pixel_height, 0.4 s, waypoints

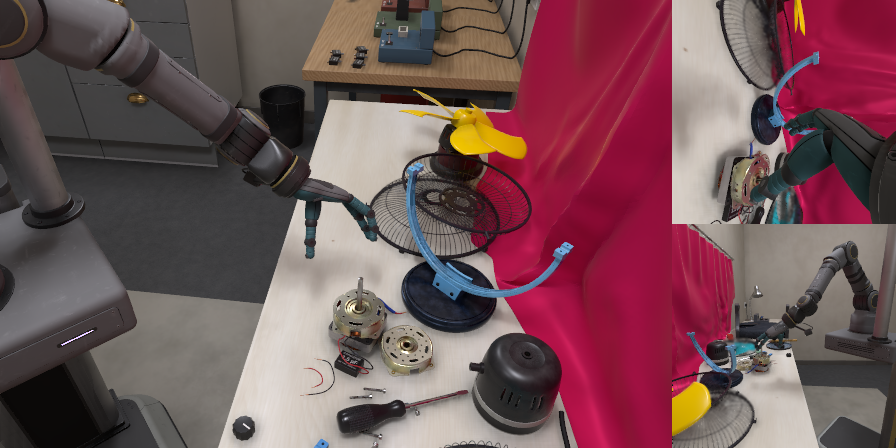R 8 513 592, 23 86 -45, 92 -5 38, 81, tips 13 -11 103, 18 89 104, 4 90 105. Camera 642, 0 63 78, 100 0 0

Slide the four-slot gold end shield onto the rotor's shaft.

R337231141500500500500t500500500i500500500m500500500
